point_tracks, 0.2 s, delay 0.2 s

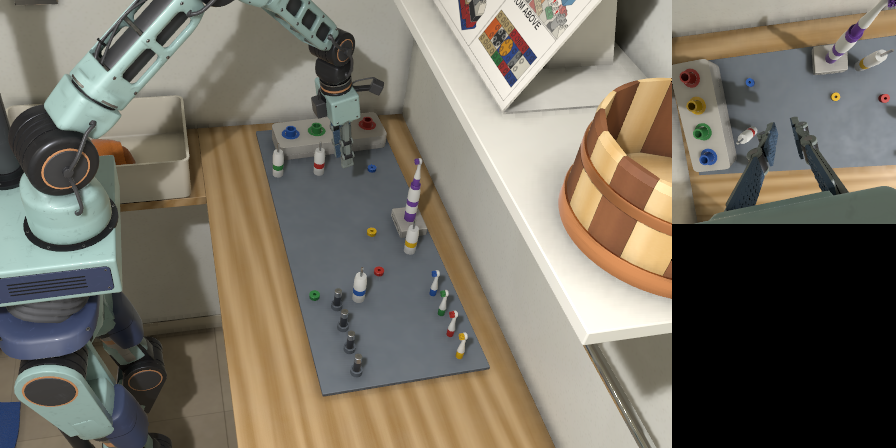R 16 -153 1598, 9 66 75, 38 67 -64, 26. Base. Camera 1132, 6 -72 -69
0: (337.8, 109.4, 1.508)
1: (338.4, 146.0, 1.612)
2: (346.5, 158.9, 1.583)
base: (0.000, 0.000, 0.000)

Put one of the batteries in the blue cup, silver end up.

0: (340.8, 138.0, 1.437)
1: (338.4, 175.6, 1.539)
2: (345.7, 190.0, 1.510)
